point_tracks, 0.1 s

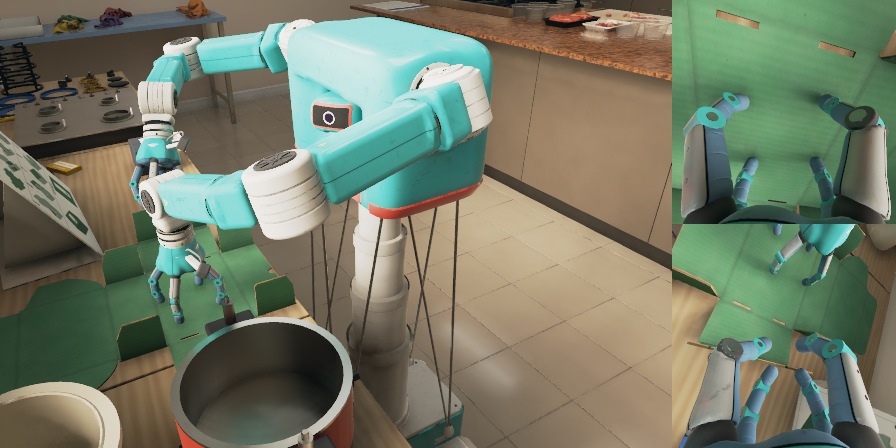R -361 -46 1078, 3 100 -6, -99 2 -10, 40, tips 0 -27 123, 26 0 123, 0 27 123, -19 0 121. L -269 136 971, 3 86 50, -8 50 -86, 96, tips 0 55 123, 55 0 123, 0 -54 123, -54 0 123. Base. Camera 607, -4 -87 -50
0: (157.5, 142.2, 1.085)
1: (173.2, 200.1, 1.081)
2: (142.8, 200.6, 1.075)
3: (0.000, -0.027, 0.123)
4: (0.026, 0.000, 0.123)
5: (0.000, 0.027, 0.123)
6: (-0.019, 0.000, 0.121)
10: (176.9, 241.7, 0.911)
11: (178.2, 317.6, 0.922)
12: (198.1, 278.2, 1.021)
13: (0.000, 0.055, 0.123)
14: (0.055, 0.000, 0.123)
15: (0.000, -0.054, 0.123)
16: (-0.054, 0.000, 0.123)
base: (0.000, 0.000, 0.000)

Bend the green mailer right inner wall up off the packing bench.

0: (154.9, 150.6, 1.063)
1: (176.7, 208.6, 1.075)
2: (146.0, 211.3, 1.066)
3: (0.000, -0.026, 0.123)
6: (-0.020, 0.000, 0.122)
10: (179.0, 247.3, 0.918)
11: (180.0, 322.4, 0.930)
12: (199.2, 282.6, 1.029)
13: (0.000, 0.054, 0.123)
14: (0.041, 0.000, 0.125)
16: (-0.054, 0.000, 0.124)
